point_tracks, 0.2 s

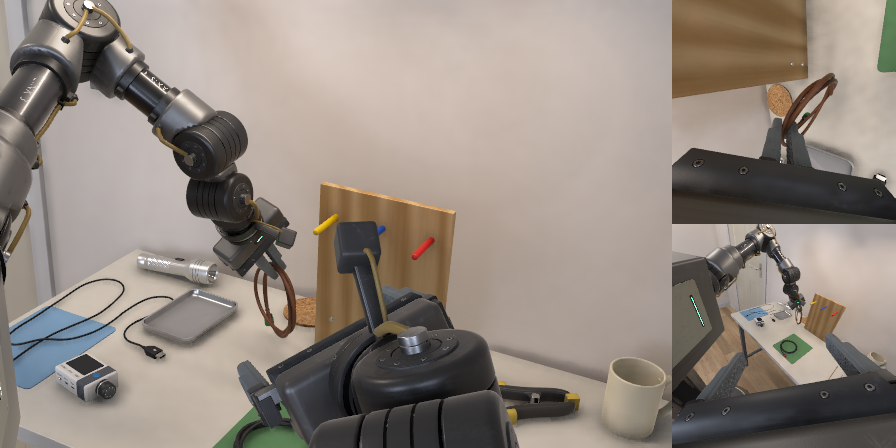R -10 85 642, -29 -7 95, 87 -44 23, 110. L -99 70 1389, 32 53 79, -64 73 -24, 9. Camera 791, 4 -91 -41
0: (376.4, 375.7, 0.527)
1: (244.3, 380.0, 0.627)
2: (396.3, 297.2, 0.657)
10: (243.8, 227.1, 1.294)
11: (267.7, 272.9, 1.385)
12: (279.4, 259.7, 1.392)

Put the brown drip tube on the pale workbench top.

0: (376.1, 375.6, 0.527)
1: (244.0, 379.9, 0.626)
2: (396.0, 297.1, 0.657)
10: (243.5, 228.9, 1.295)
11: (269.1, 272.6, 1.387)
12: (277.2, 263.4, 1.392)
